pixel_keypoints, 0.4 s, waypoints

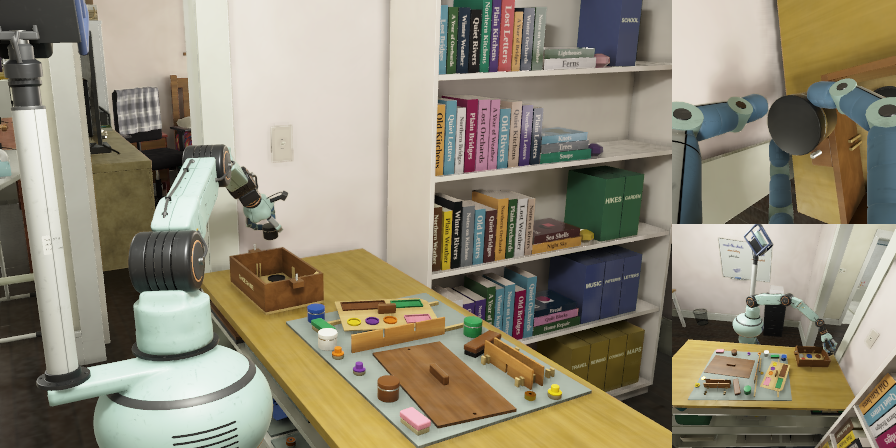R -207 0 2192, 27 47 84, -25 88 -41, 41, tips 0 -22 143, 29 11 145, -29 12 145. Base. Camera 1586, -1 -96 -28

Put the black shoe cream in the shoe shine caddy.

R420470500437489499432508501t500500499i485497495m515497495 B483500501
